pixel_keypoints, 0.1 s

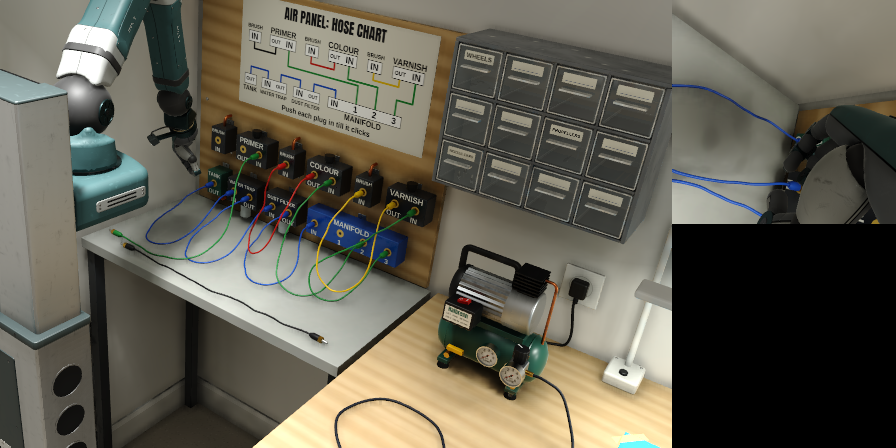R -355 -122 1837, 36 87 34, -40 -19 90, 11, tips 17 28 106, 17 66 107, 6 43 74. Camera 897, 10 -90 -43

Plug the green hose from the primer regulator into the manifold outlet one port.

R334370498349439497349434501t500500500i500500500m500500500
